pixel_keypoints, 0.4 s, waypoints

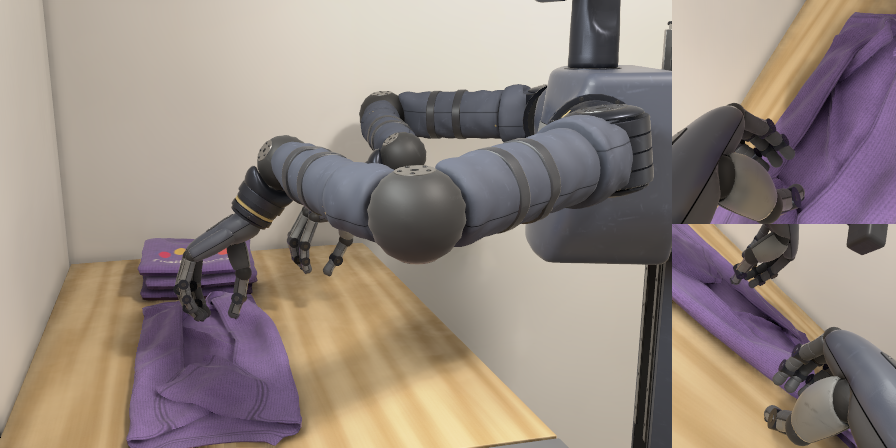R -28 65 1213, -23 96 17, -91 -15 -38, 21, tips 15 29 124, 21 65 125, 4 65 125, -13 65 122, -28 68 109. L -160 116 1060, 4 100 9, 99 -3 -11, 26, tips 15 -27 124, 21 -67 126, 4 -67 125, -12 -68 122, -28 -70 109. Base. Camera 1226, -2 -97 -23

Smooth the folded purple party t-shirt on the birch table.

R499450500t500500500i500500500m500501500r500500500l500500500 L395532503418660506381663497t500500500i500500500m500500500r500500500l500500500 B500500500
